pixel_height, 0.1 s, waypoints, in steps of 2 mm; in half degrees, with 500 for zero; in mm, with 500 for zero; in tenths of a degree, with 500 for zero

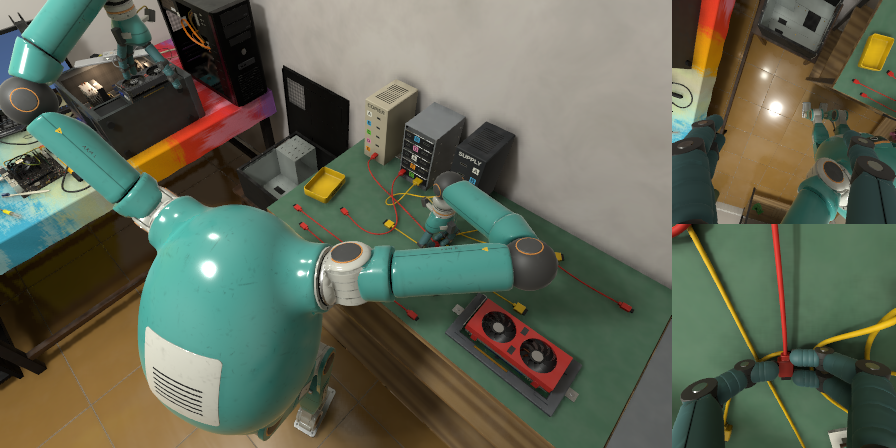R 246 918 631, 1 100 -5, 87 1 50, 11, tips 0 -13 125, 12 13 127, -12 15 128. L -474 502 866, 0 100 0, 91 0 -40, 126, tips 0 75 145, 12 -74 147, -12 -74 147. Base. Camera 1722, -3 79 62, 100 4 0

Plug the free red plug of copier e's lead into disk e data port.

R434245400499500500512t500492506i500505504m500503503 L151076610 B500501500
